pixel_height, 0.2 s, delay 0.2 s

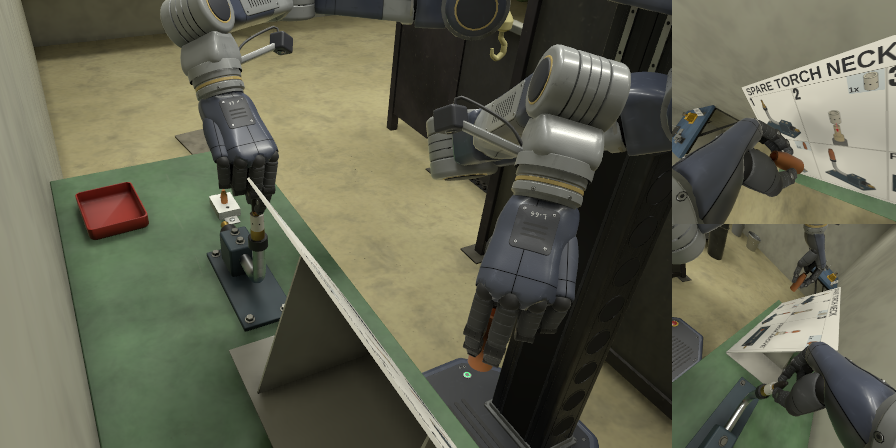R -91 418 641, -2 100 0, 54 1 -84, 1, tips 17 36 124, 16 59 125, 7 45 62, -10 43 56, -22 42 51. L 158 400 391, 0 100 0, 40 0 92, 17, tips 16 -29 124, 24 -62 126, 6 -61 126, -10 -43 56, -22 -42 51. Base. Camera 607, 2 58 82, 100 -4 0

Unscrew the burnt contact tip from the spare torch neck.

R254199189501408498499t499509497i502487495m500500500r500500500l500500500 L488335206500500500485t501485496i498510497m500506497r500500500l500500500 B500500500
